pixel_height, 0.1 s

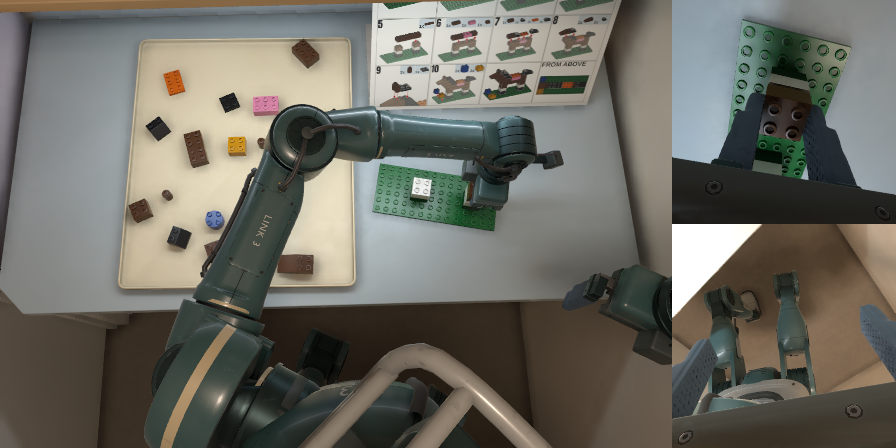R 318 652 67, 0 100 0, 89 0 -45, 110. L 246 961 330, 1 100 1, -16 1 -99, 31. Base. Camera 1028, 0 96 27, 100 0 0

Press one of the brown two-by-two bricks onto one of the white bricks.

R623322376500500500500 L474193052500500501489
